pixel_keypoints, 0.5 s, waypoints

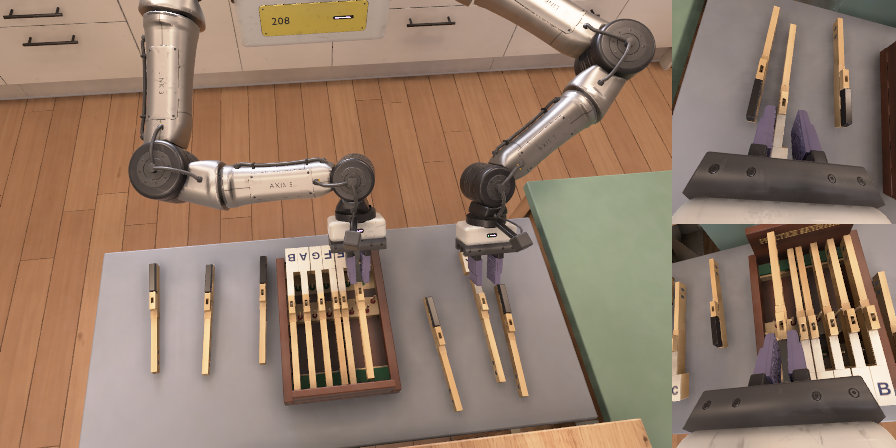R 39 88 829, 6 96 27, -99 8 -7, 12. L 278 96 874, 6 96 26, -99 8 -8, 23. Camera 871, 3 -47 -88

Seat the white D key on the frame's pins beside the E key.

R518479512526575511515576512 L647489510634582510656579510
